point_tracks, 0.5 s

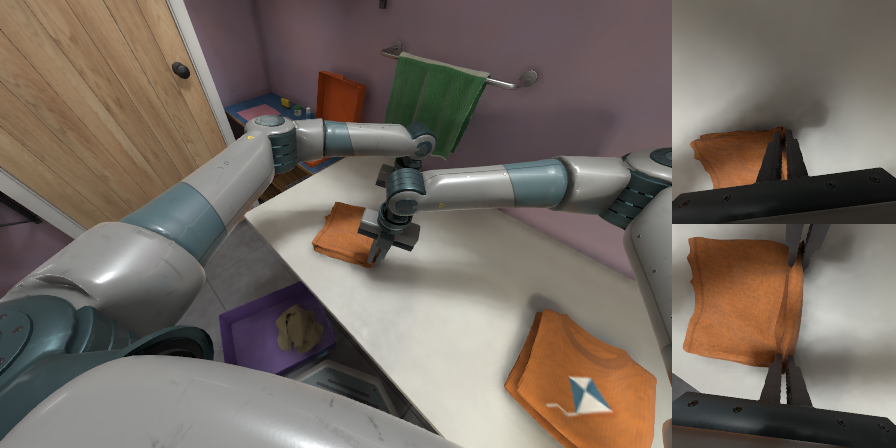R 107 98 624, -9 61 79, 93 33 -14, 8. L 163 -24 727, -13 68 72, 93 33 -14, 8. Base. Head 18 50. Camera 568, 0 -64 -77
0: (384.7, 233.6, 0.530)
1: (368.4, 256.5, 0.626)
2: (378.1, 260.1, 0.622)
10: (397.5, 186.2, 0.641)
11: (389.4, 217.1, 0.725)
12: (381.2, 214.3, 0.729)
base: (0.000, 0.000, 0.000)
head: (0.312, 0.874)

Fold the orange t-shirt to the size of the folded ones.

0: (383.6, 222.4, 0.504)
1: (368.3, 248.8, 0.599)
2: (377.8, 252.1, 0.595)
10: (397.1, 174.8, 0.614)
11: (389.5, 208.5, 0.698)
12: (381.5, 206.1, 0.702)
